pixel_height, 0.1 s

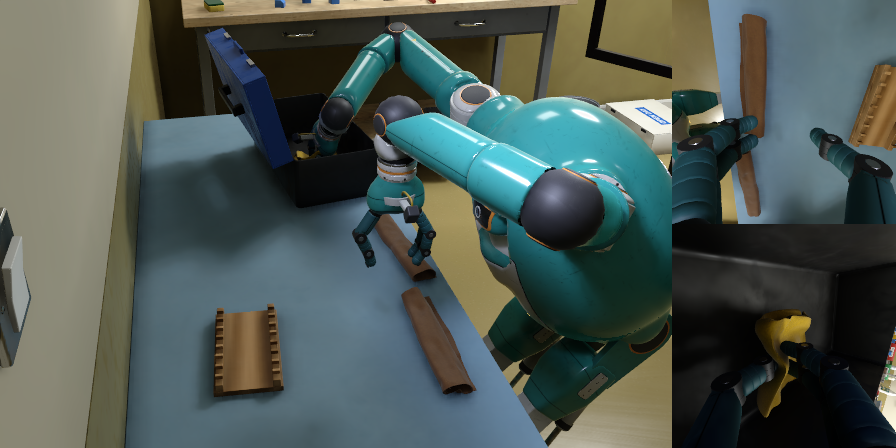R -51 738 1594, -22 72 66, -23 -69 68, 0, tips 0 -9 146, 12 4 148, -12 5 147. L 90 619 947, 0 100 0, -98 0 -20, 57, tips 0 38 146, 12 -37 147, -12 -36 147. Base. Camera 788, 0 51 86, 100 0 0

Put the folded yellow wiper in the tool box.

R316154050500500500501t500523487i500483491m500484491 L392254170500500500501t500500500i500500500m500500500
